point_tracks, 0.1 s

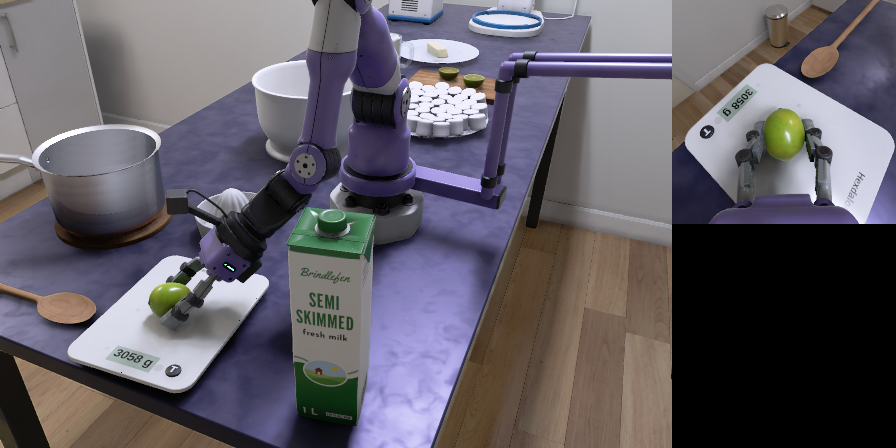R -208 101 736, -73 67 13, -32 -50 80, 42. Camera 509, 0 -85 -53
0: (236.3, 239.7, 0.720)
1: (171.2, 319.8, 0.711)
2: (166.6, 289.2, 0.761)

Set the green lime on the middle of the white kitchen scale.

0: (235.9, 245.2, 0.723)
1: (172.9, 324.5, 0.718)
2: (168.5, 296.5, 0.764)
